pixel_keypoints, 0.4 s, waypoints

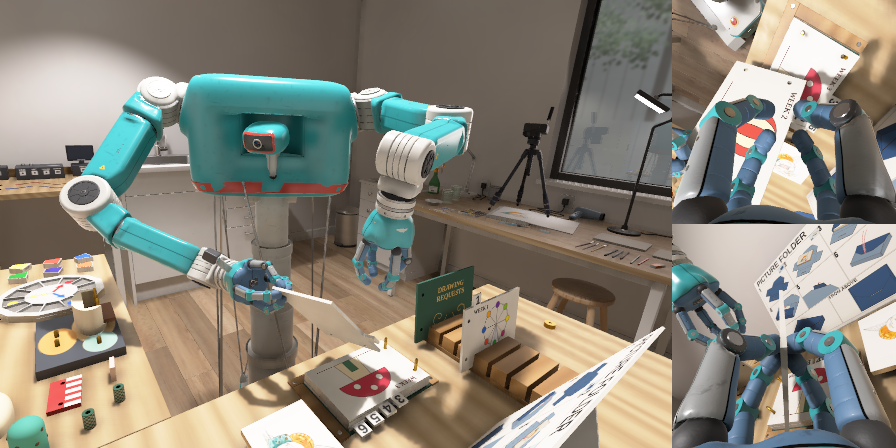R -93 117 630, 79 12 -61, 1 98 20, 6, tips 0 -9 119, 9 0 119, 0 10 119, -10 0 119. L 73 92 635, -14 89 44, 95 -2 32, 26, tips 0 20 123, 19 0 123, 0 -19 123, -20 0 123. Base. Camera 477, 5 -96 -29

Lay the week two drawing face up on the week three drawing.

R425617508461653489466663499t500513491i477500483m500479485r523500483 L545523510561611499532614522t500499500i500500500m500500500r500500500 B500500500
